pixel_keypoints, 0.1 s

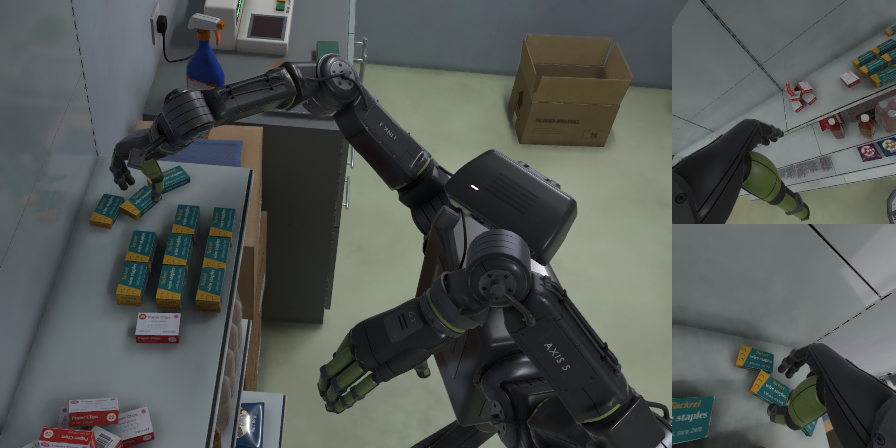R -335 -62 1440, -7 70 71, -85 -42 33, 47, tips 15 16 124, 24 78 126, 6 78 126, -10 41 66, -22 39 59. L 48 181 992, -8 69 72, 97 -11 21, 96, tips 15 12 123, 21 -106 124, 4 -106 125, -13 -107 122, -28 -104 102. Base. Camera 2302, 8 -69 -72

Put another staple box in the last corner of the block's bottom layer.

R300366500319458502292435500t500505500i500494500m500494500r500500500l501499501 L551633500585716500492737500
